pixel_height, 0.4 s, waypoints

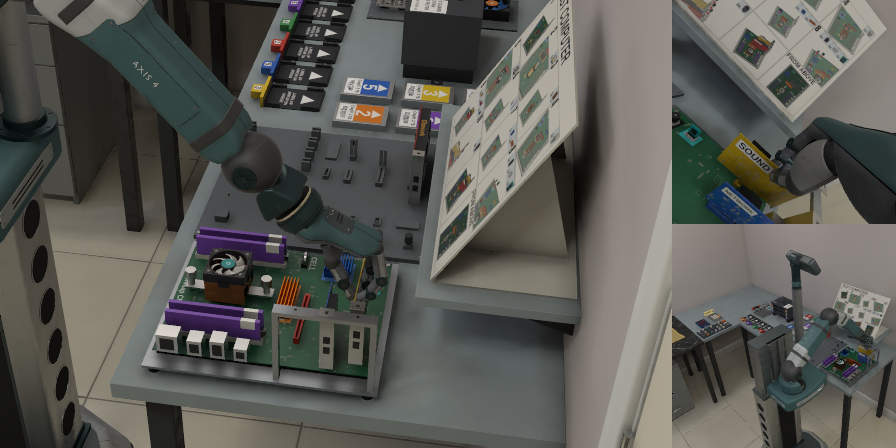R 51 921 1074, 12 99 -6, 98 -12 -15, 0, tips 15 39 123, 23 50 126, 6 51 124. Base. Camera 1040, 1 60 80, 100 -2 0

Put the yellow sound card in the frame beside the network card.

R357293115500500500500t501509496i498494497m499494497 B500500500
